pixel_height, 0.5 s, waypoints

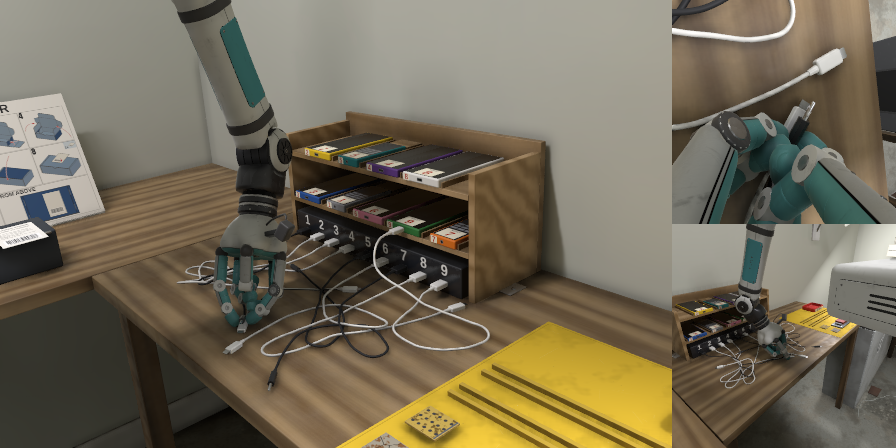R -165 449 863, -15 84 -51, -93 6 36, 10, tips 0 -9 144, -23 7 85, 11 11 149, 10 -11 111, 4 -11 124. Base. Camera 459, -2 34 94, 100 7 0

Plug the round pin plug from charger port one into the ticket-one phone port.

R245314012500500500497t500502498i501500505m497498499r501496494l505501493
